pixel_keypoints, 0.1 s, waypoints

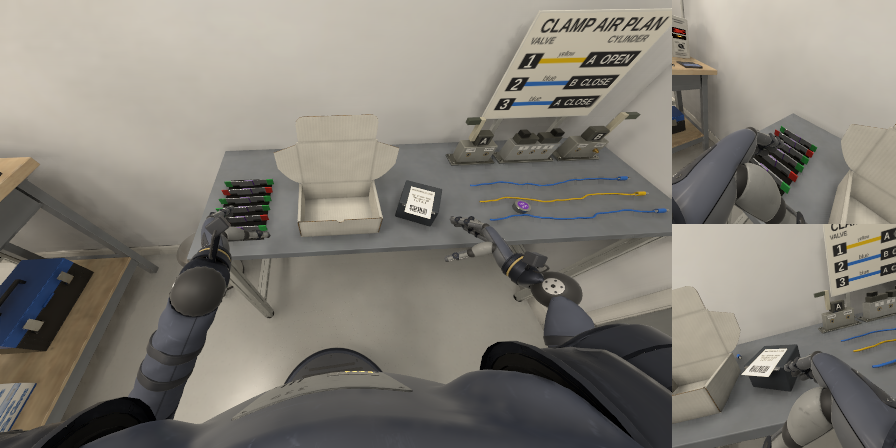R 314 39 605, -73 3 68, 33 -86 39, 96, tips 15 -12 123, 21 106 124, 4 106 125, -13 107 122, -28 104 102. L -215 -3 538, 39 -21 90, 83 49 -24, 96, tips 15 12 123, 21 -106 124, 4 -106 125, -13 -107 122, -28 -104 102. Camera 1454, 0 -58 -81

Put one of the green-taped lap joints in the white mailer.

R667525520 L367521521
